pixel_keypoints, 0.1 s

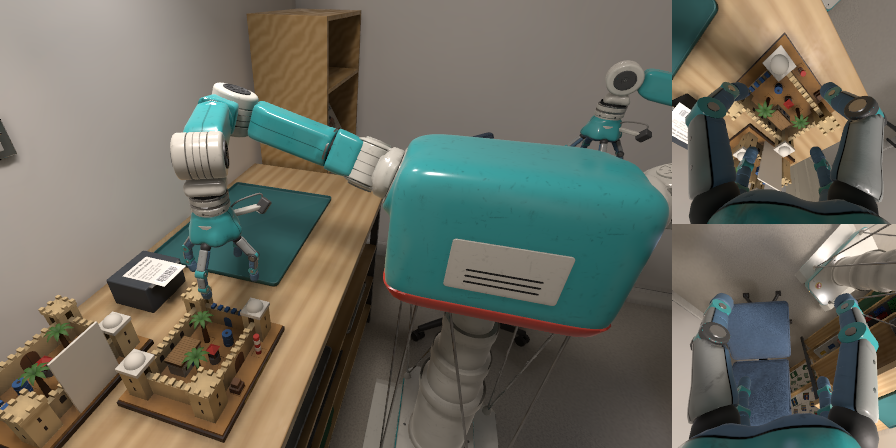R 648 -150 930, -1 84 54, -96 -16 22, 126, tips 0 -73 123, 72 0 123, 0 72 123, -72 0 123. L -198 82 635, -2 85 53, 98 12 -16, 100, tips 0 57 123, 56 0 123, 0 -57 123, -57 0 123. Base. Camera 632, 1 -84 -54

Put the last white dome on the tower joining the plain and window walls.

R767343500 L401479541442569539378556538t500500500i501500500m500500500r500500500 B500500500
